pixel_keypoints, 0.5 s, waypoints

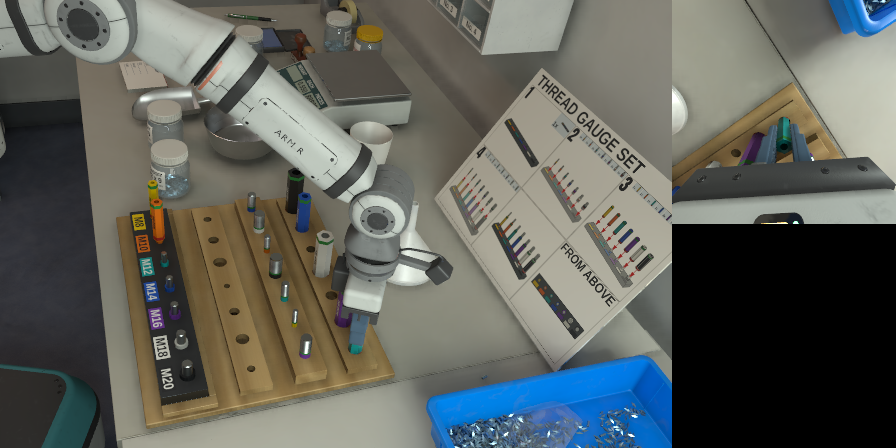R 32 145 969, -10 77 63, -20 61 -77, 17. Base. Camera 782, 10 -77 -63

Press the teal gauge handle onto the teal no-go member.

R527513471517606467514622480 B500500500
